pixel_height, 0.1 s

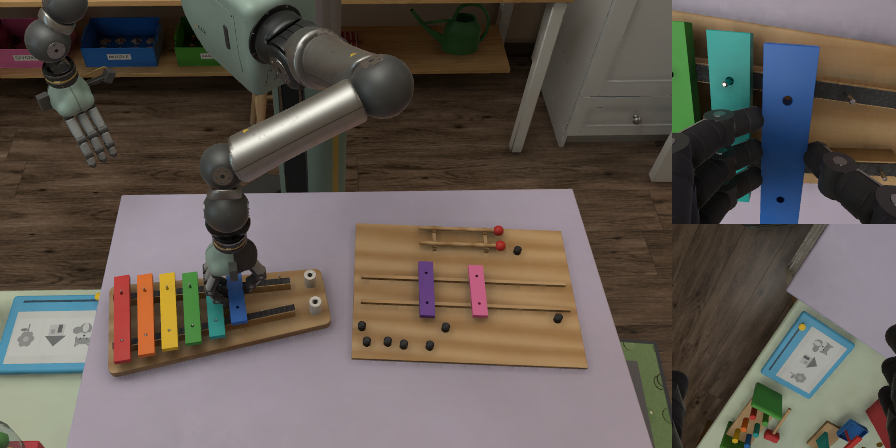R -508 1006 1023, 0 100 0, 63 0 -78, 126, tips 0 -75 145, 23 74 147, 0 74 147, -23 74 147. L -186 1120 726, -4 100 -1, 98 5 17, 25, tips 0 22 145, 23 -21 147, 0 -21 146, -23 -21 147. Base. Camera 1210, 0 79 62, 100 -1 0

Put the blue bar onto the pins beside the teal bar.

R084134204 L235289084500500501485t500488496i500506498m500507498r500508498 B500500500
